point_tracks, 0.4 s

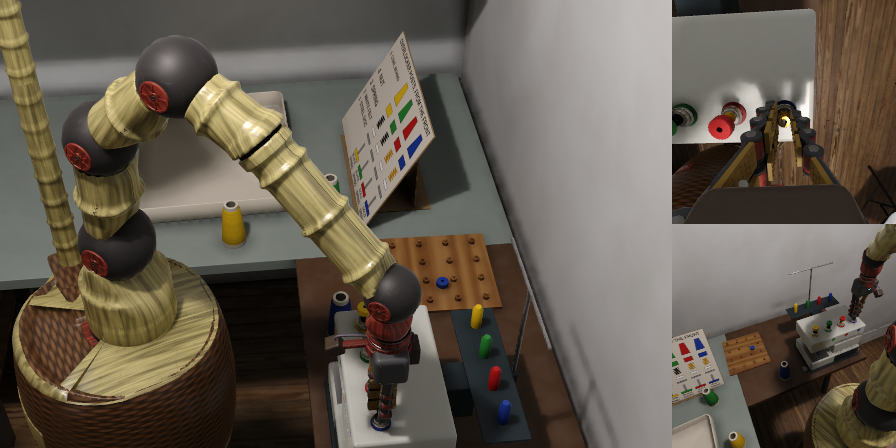R 75 292 1531, -1 71 71, 10 71 -70, 14. Base. Camera 1521, 0 -73 -69
0: (385.8, 360.5, 1.446)
1: (380.7, 397.1, 1.543)
2: (383.7, 415.0, 1.519)
base: (0.000, 0.000, 0.000)

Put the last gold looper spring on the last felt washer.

0: (386.1, 360.7, 1.447)
1: (380.3, 393.3, 1.549)
2: (384.5, 419.0, 1.515)
